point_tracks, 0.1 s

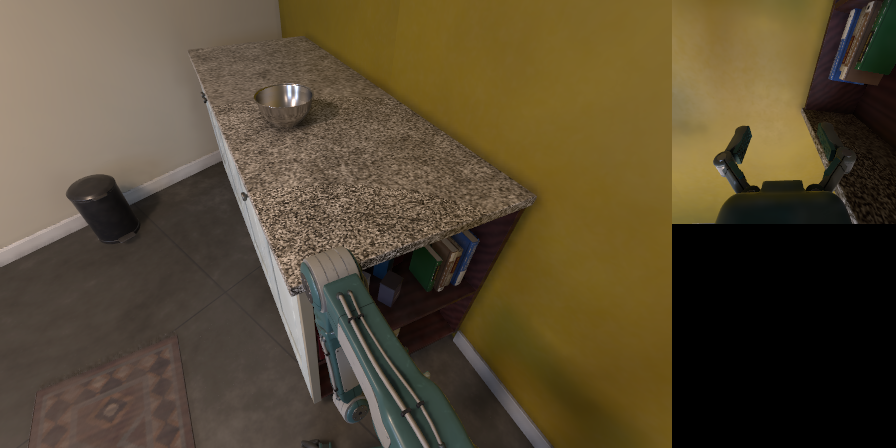R 211 354 818, 87 -29 40, -49 -44 75, 70. Base. Camera 1067, 0 -72 -70
0: (378.8, 383.1, 0.771)
1: (429.3, 374.5, 0.785)
2: (405.5, 347.7, 0.852)
base: (0.000, 0.000, 0.000)

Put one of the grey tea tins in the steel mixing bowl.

0: (378.9, 383.3, 0.771)
1: (429.4, 374.7, 0.784)
2: (405.6, 347.9, 0.852)
